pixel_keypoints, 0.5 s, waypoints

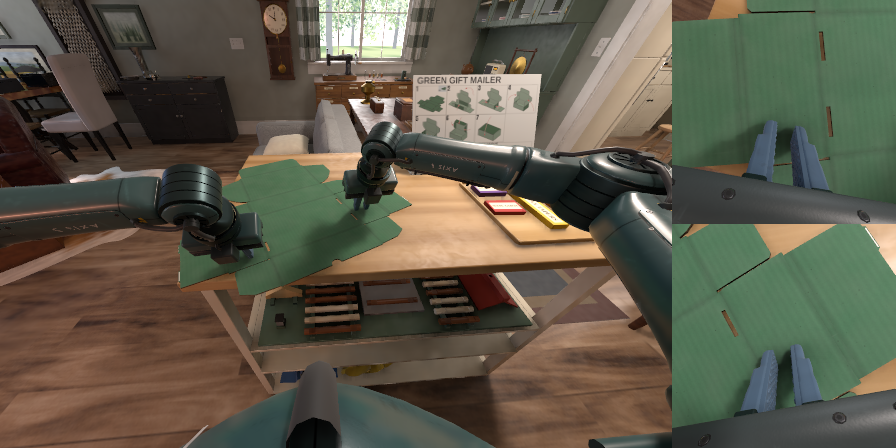R 66 -50 585, -8 43 90, 98 -12 14, 16. L -189 59 454, -9 44 89, 98 -12 16, 16. Base. Camera 1203, 0 -77 -64

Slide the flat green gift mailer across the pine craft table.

R550447422531493431545491432 L390508506421546500400551498 B500500500
